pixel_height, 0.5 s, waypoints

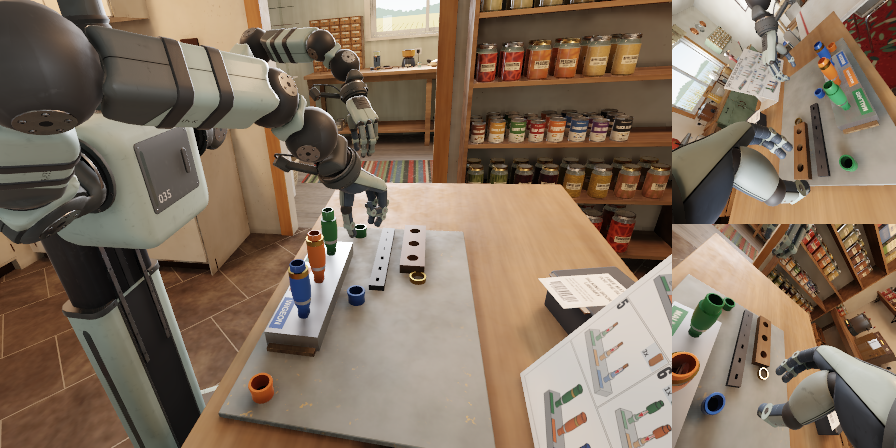R 25 288 559, 2 100 0, 73 -1 68, 39, tips 13 13 105, 20 65 105, 5 65 106, -8 34 55. L 41 241 854, 1 100 1, -37 0 93, 39, tips 12 -13 105, 20 -65 106, 5 -65 105, -9 -34 55. Base. Camera 460, -3 45 89, 100 8 0

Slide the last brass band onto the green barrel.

R401224146501552501501t500499500i500500500m500500500r500500500 L361148218500500500499t500500500i500501500m500500500r500500499 B500500500
